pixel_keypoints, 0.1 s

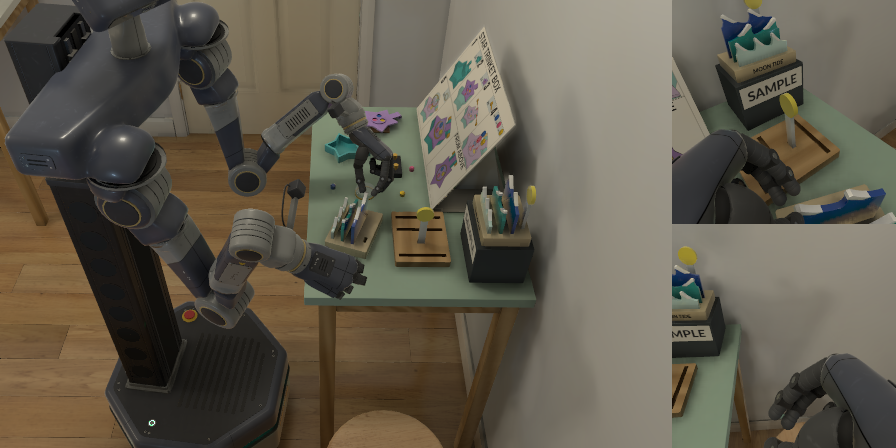R 16 87 1191, 18 23 96, 92 30 -25, 13, tips 15 33 125, 23 61 125, 7 61 125, -10 40 66, -22 39 60. L 76 -81 1478, -15 95 27, -96 -21 19, 12, tips 15 -33 124, 24 -61 126, 6 -60 125, -10 -40 65, -21 -39 59. Base. Camera 1103, 1 -70 -71

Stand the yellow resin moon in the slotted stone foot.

R495551500498564501517574499t500500500i500500500r500499499l500500500 L542359493530438492541440494t500500500i500500500m500500500r500500501l500500501
